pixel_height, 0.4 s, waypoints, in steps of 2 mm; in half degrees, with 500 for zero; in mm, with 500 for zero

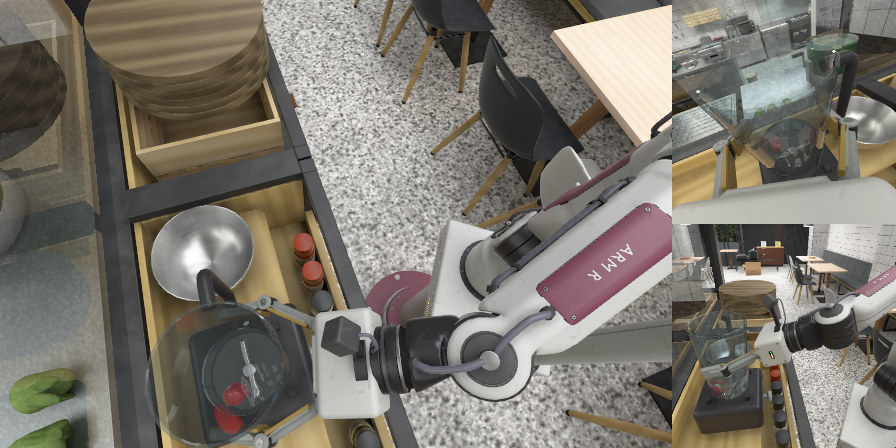R -102 440 2, -93 37 -5, -6 0 100, 111. Camera 1691, 5 92 39, 100 -5 0

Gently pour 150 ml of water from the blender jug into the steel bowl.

R225369631500500500492
